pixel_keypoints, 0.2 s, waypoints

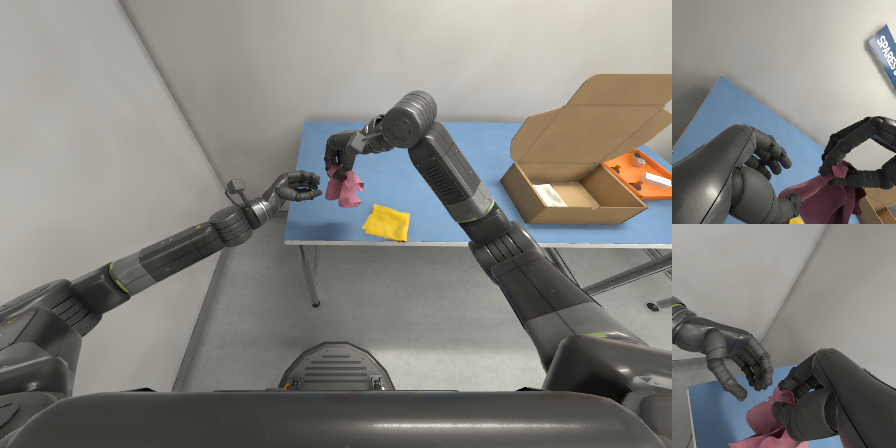R -1 -122 548, -21 58 79, -67 -67 31, 0, tips 17 44 122, 21 58 126, 3 53 124, -12 49 122, -28 51 110. L -52 -96 579, 98 -5 22, 17 80 -58, 31, tips 15 -27 124, 21 -71 125, 4 -73 125, -12 -71 122, -28 -74 109. Base. Head 0 52. Camera 1381, 0 -59 -81

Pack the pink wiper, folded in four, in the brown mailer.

R511358500t504534479i498474488m502490495r500500500l500500500 L438444504487452507485435498t501491498i500506499m500505499r500500500l500500500 B500500500
